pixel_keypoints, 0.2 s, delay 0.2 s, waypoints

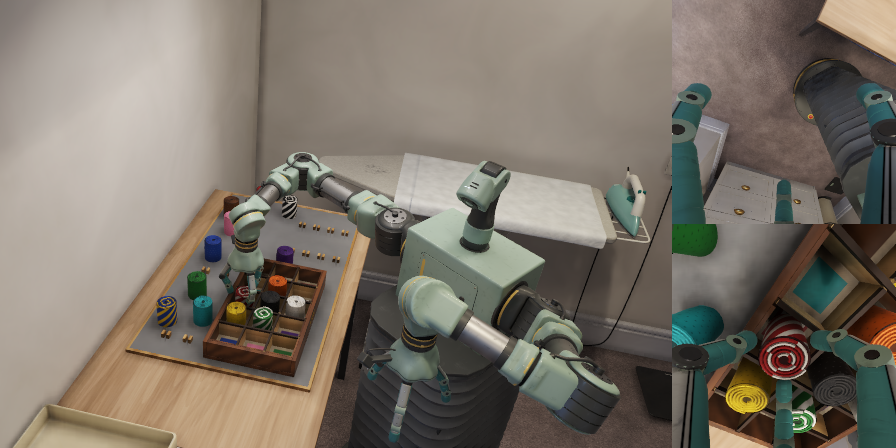R -251 184 1735, -10 84 54, 99 13 0, 59, tips 0 -38 147, 32 19 147, -33 19 147. L 126 326 1160, -10 84 54, -67 -45 58, 142, tips 0 82 147, 71 -41 147, -71 -41 147. Base. Camera 2014, 10 -83 -54

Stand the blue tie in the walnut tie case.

R408529498391579499423585499t500498500i502501500m498501500 L577691500536722500600804500 B500500500
